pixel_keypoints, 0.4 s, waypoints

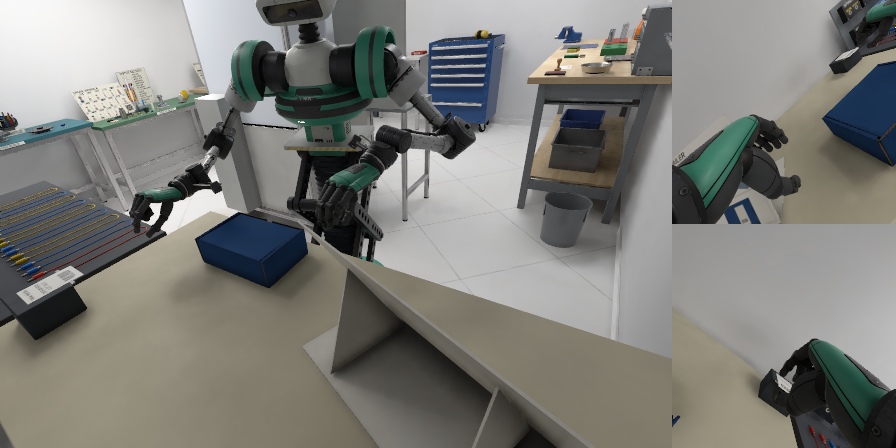R -482 16 870, -30 93 -19, -37 -30 -88, 9, tips 15 30 123, 16 64 124, 6 43 73, -10 40 65, -21 39 59. L -3 -10 760, -22 94 26, 74 -1 67, 52, tips 15 -13 124, 21 -80 125, 4 -80 126, -12 -81 121, -27 -83 109. Base. Camera 1333, -11 -85 -51

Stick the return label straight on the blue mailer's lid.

R294464519271528504258518500t499494501i499505501m500500502r500500501l500500501 L510412500510492503484492497t500500500i500500500m500500500r500500500l500501500
